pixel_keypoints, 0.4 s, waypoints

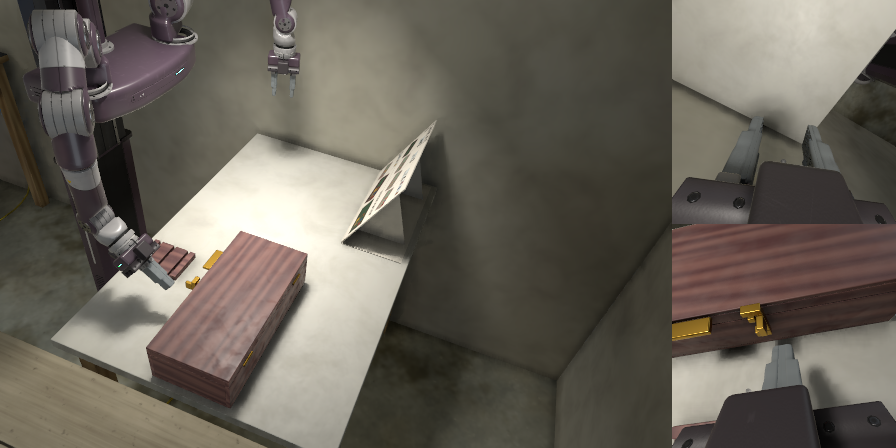R -410 143 1232, 65 72 27, -35 59 -73, 0. L -167 -420 1606, -10 75 66, -99 -9 -6, 44. Base. Camera 1060, 11 -75 -66

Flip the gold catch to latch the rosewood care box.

R288514489337547519311590468 L448247500436300500457303500 B500500500
